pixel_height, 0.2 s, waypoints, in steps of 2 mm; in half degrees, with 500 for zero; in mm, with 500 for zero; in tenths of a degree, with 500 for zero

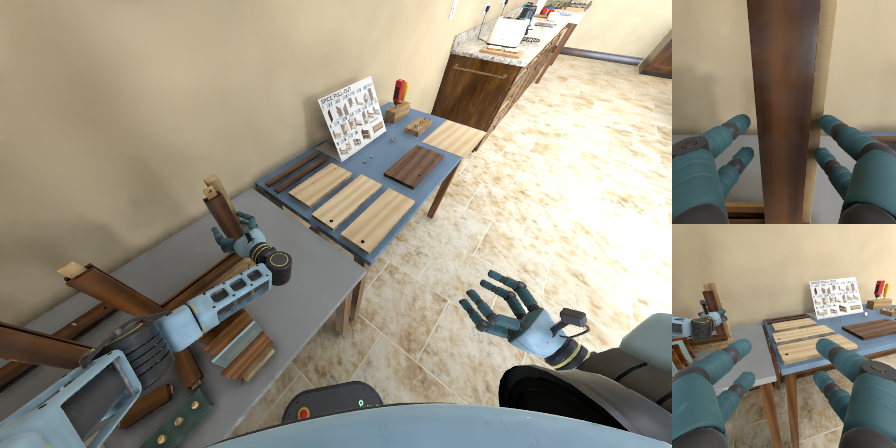R 301 446 192, -58 9 81, 82 7 57, 60, tips 19 -38 131, 19 38 131, -19 38 131, -19 -38 131. L -319 524 426, -77 0 64, 64 1 77, 64, tips 19 41 131, 19 -40 131, -19 -39 131, -19 39 131. Base. Camera 1466, 0 77 64, 100 0 0

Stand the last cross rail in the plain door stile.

R480289510500500500501t500499501i500500500m500501500r500499500 L229226471500500500516t500508500i500492500m500491500r500510500 B500500500
